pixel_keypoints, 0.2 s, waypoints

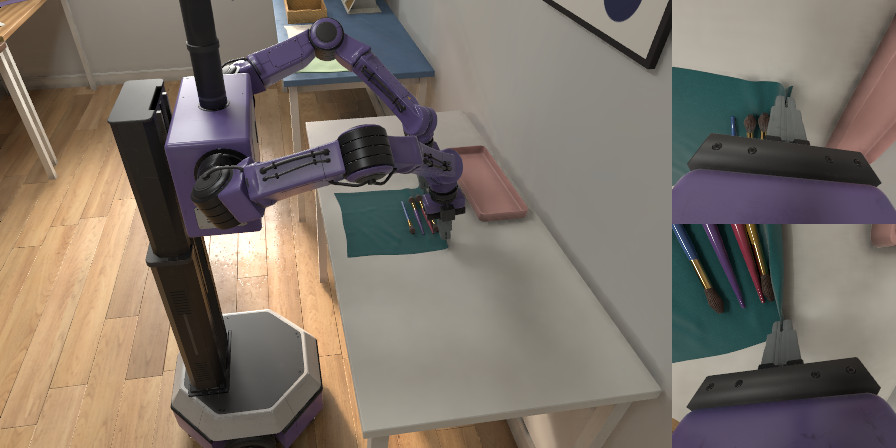R 283 23 1303, 17 75 64, 98 -19 -3, 2. L 258 -121 1476, 16 74 65, 98 -19 -3, 2. Base. Camera 893, -1 -77 -64

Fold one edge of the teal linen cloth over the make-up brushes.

R589455493593509493604504490 L569384494584429492573435494 B500500500
